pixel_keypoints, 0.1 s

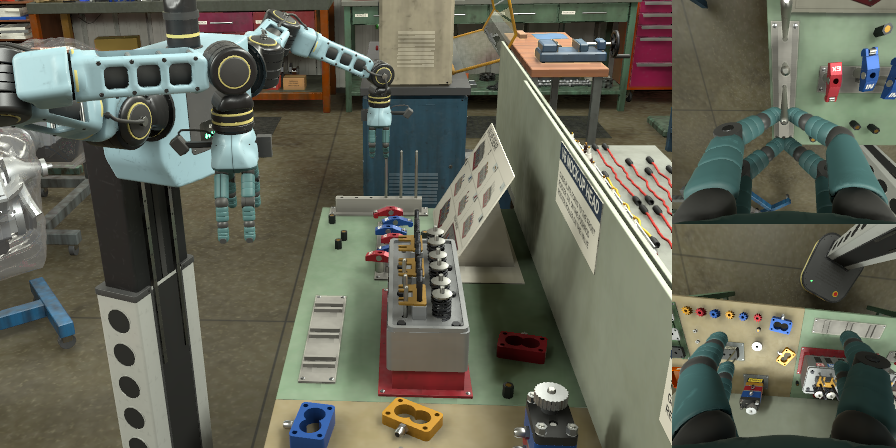R -143 -12 1125, 2 92 40, -3 -40 92, 112, tips 19 -66 131, 19 66 131, -19 66 131, -19 -66 131. L 120 -198 2094, 2 92 40, -8 40 -91, 3, tips 19 10 131, 19 -9 131, -19 -6 130, -19 6 130. Base. Camera 831, -2 -92 -40

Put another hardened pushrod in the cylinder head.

R398371500t500500500i500500500m500500500r500500500 L542309493542374495542372491t500492497i500515493m500511495r500489495 B500500500
